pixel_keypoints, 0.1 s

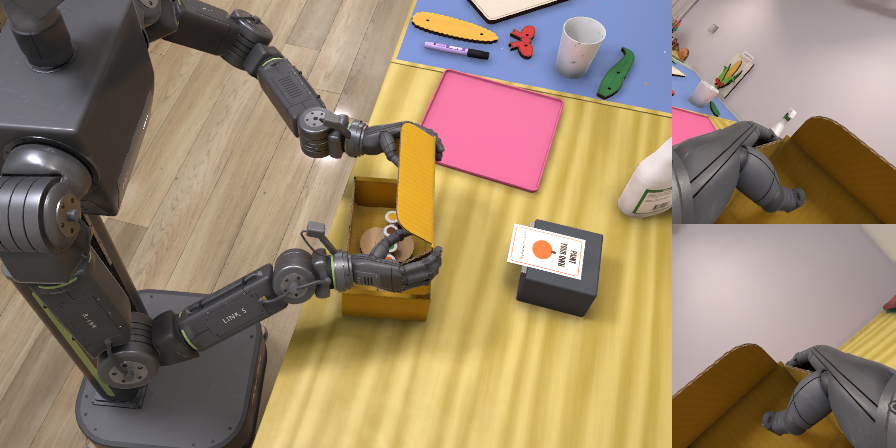R 131 29 1069, 75 -53 39, 65 52 -55, 46, tips 12 11 104, 18 71 105, 3 68 105, -11 71 102, -24 70 92. L 149 -108 1166, 61 66 -43, -78 59 -21, 46, tips 12 -11 104, 18 -71 105, 3 -68 105, -11 -69 102, -23 -71 92. Base. Camera 1091, 0 -57 -82

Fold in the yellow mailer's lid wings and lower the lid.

R521576516570501510598542503t500497500i500501500m500502500r500504500l501503500 L535355496573430497600389500t500503500i500499499m500497500r500498500l500498500 B500500500
